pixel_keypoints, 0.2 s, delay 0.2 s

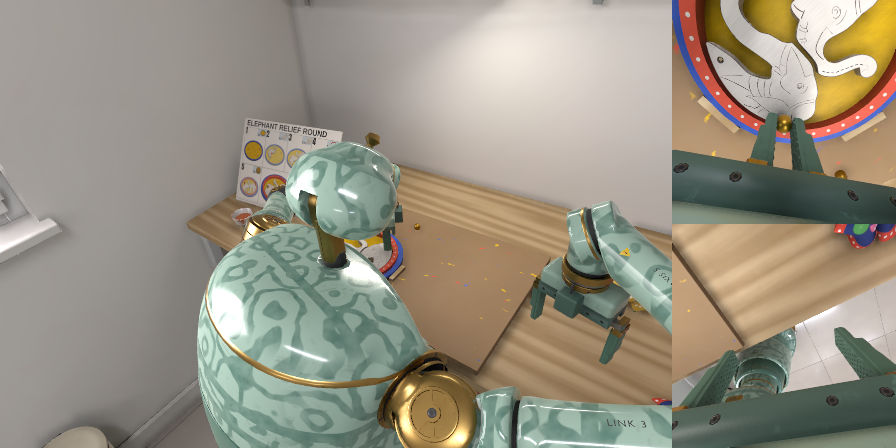R 388 179 700, 13 80 58, 57 42 -71, 110. L 141 53 1161, 13 80 58, 6 -59 80, 17. Base. Camera 1597, -13 -80 -58

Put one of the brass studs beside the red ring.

R746581500 L547477504550527498550533510 B500500500
